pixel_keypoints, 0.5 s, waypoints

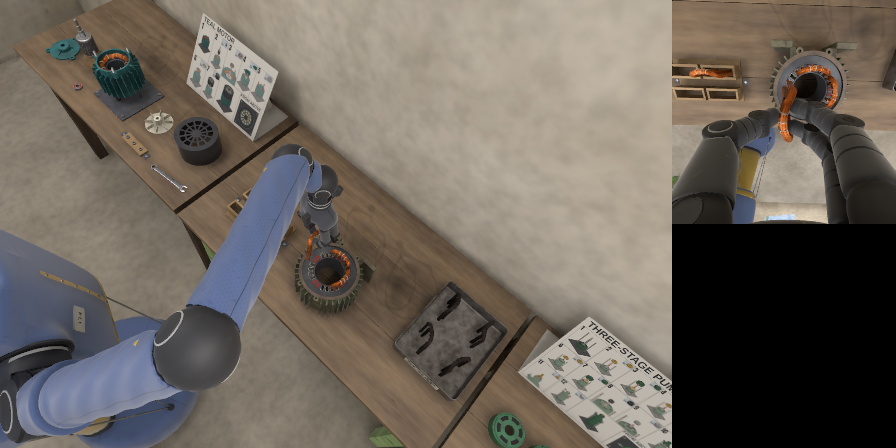R -55 25 1193, -8 46 88, 70 66 -28, 9, tips 0 -16 176, 15 16 178, -15 15 178. Base. Camera 1360, 8 -47 -88

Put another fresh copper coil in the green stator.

R483503560479528554484535556t500519492i500484493m500485494 B500500500
